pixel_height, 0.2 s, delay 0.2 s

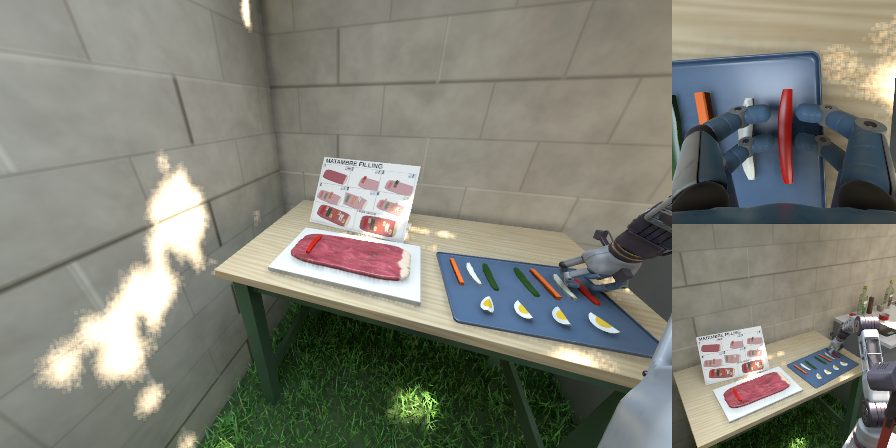R 698 442 496, 10 92 37, 96 0 -27, 24, tips 18 -20 131, 18 20 131, -18 20 131, -18 -20 131. Base. Camera 460, 0 46 89, 100 0 0

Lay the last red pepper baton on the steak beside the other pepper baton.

R578282015500500500485t500507500i500492500m500492500r500509500 B500500500
